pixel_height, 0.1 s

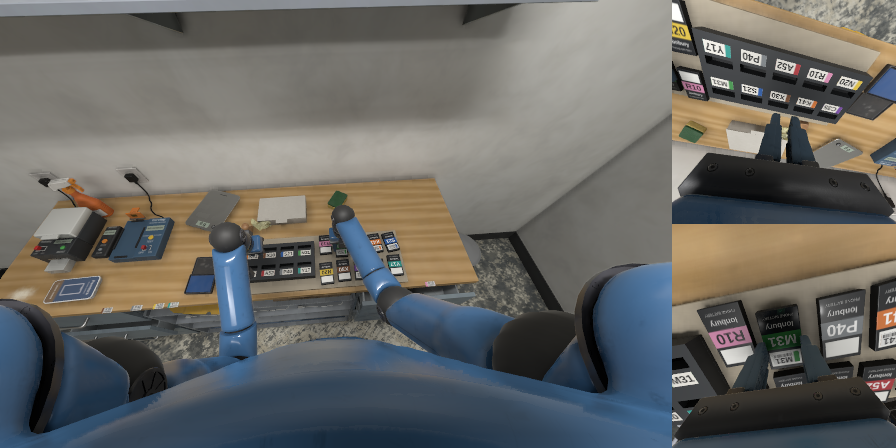R 23 831 418, 0 100 -1, 100 0 8, 45. L -270 686 329, -4 95 29, -99 0 -14, 13. Base. Camera 869, 0 84 54, 100 0 0

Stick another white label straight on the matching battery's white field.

R341246042501500500468 L255250184 B500500500
